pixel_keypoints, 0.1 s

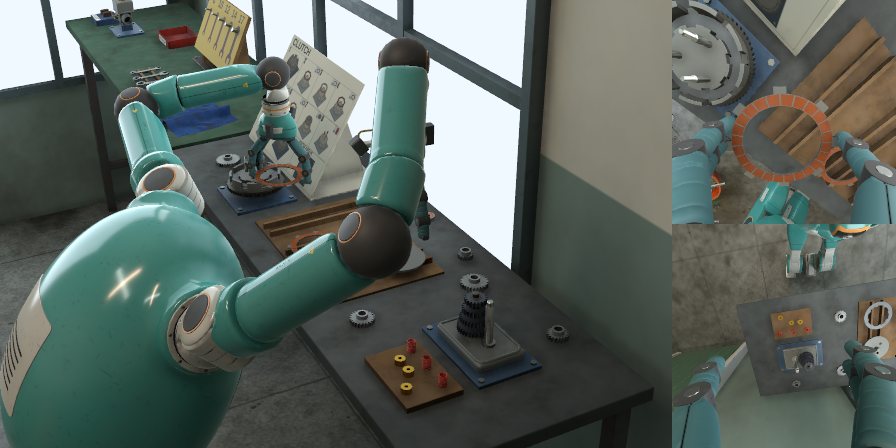R 105 -25 1499, 4 87 49, -33 -45 83, 126, tips 0 -75 146, 12 74 147, -12 74 147. L -123 -114 2178, 4 87 49, 91 17 -39, 112, tips 0 65 146, 12 -59 149, -12 -67 146. Base. Camera 1070, -4 -87 -49

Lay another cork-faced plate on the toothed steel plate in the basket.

R567368500 L431329515458408516413397513t500492502i500501500m500511502 B500500500
